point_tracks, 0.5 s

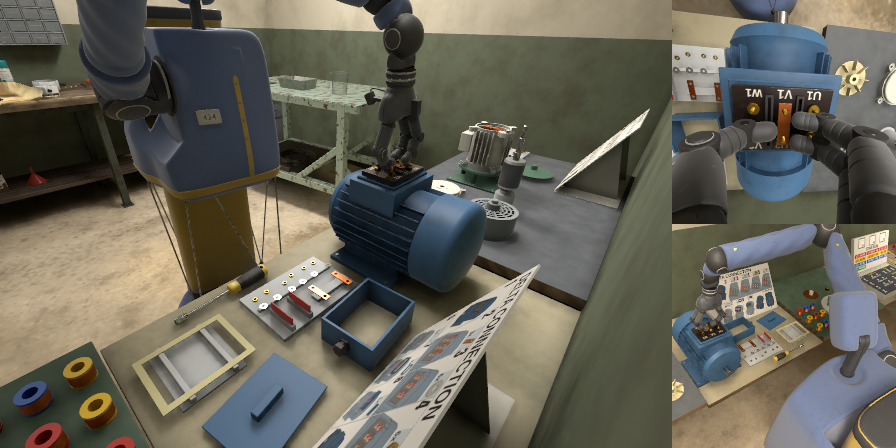R 141 -143 786, 4 82 57, 68 -45 58, 15, tips 0 -20 159, 15 18 161, -15 18 160. Camera 534, 2 -86 -51
0: (397.6, 111.6, 0.717)
1: (390.0, 165.3, 0.776)
2: (398.5, 160.3, 0.796)
3: (0.000, -0.020, 0.159)
4: (0.015, 0.018, 0.161)
5: (-0.015, 0.018, 0.160)

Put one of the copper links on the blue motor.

0: (397.7, 101.3, 0.704)
1: (389.8, 156.8, 0.762)
2: (398.7, 151.8, 0.783)
